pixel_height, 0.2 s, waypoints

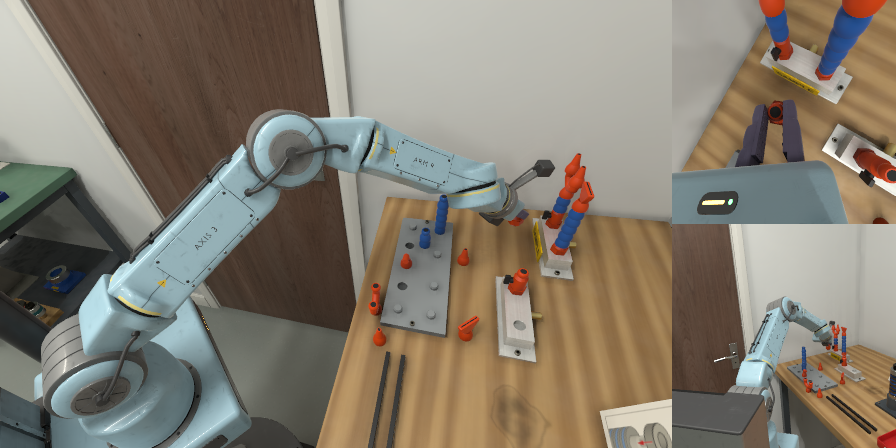R 321 511 523, 69 67 28, 39 -1 -92, 18. Camera 633, -8 69 72, 99 12 0

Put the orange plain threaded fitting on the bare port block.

R520214137500483501482
